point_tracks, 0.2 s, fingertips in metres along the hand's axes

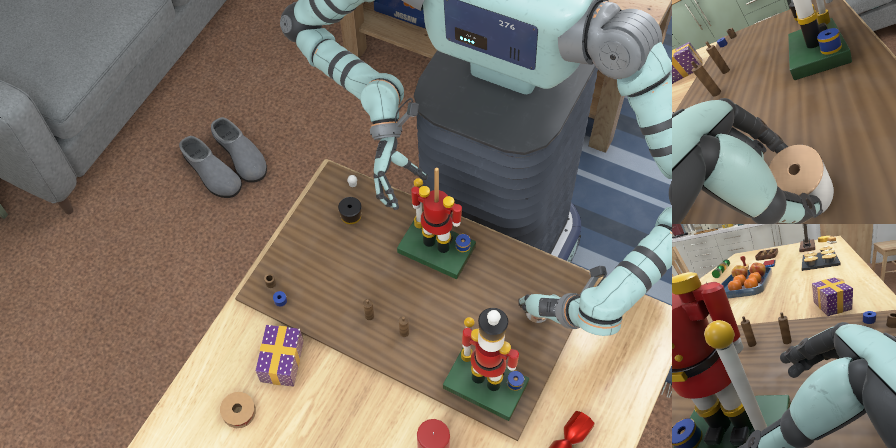R 146 -68 1927, 65 74 18, -69 67 -27, 76, tips 13 -7 104, 18 84 106, 4 78 106. L 398 162 1864, 14 15 98, 99 7 -15, 26, tips 13 -12 105, 13 -63 105, 5 -38 53. Base. Camera 1755, -9 -51 -85
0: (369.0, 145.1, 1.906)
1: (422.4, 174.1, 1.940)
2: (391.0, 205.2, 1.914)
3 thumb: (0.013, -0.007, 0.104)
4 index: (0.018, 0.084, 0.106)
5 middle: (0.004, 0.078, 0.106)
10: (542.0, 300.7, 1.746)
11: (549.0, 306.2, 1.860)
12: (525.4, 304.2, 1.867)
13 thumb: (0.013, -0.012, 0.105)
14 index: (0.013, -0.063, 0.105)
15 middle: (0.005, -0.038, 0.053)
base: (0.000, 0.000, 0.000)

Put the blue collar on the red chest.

0: (369.0, 145.1, 1.906)
1: (423.2, 173.3, 1.941)
2: (390.2, 206.0, 1.913)
3 thumb: (0.012, -0.010, 0.103)
4 index: (0.020, 0.089, 0.104)
5 middle: (0.006, 0.089, 0.105)
10: (542.0, 300.8, 1.747)
11: (545.1, 306.0, 1.862)
12: (529.3, 304.6, 1.866)
13 thumb: (0.014, -0.025, 0.103)
14 index: (0.014, -0.050, 0.102)
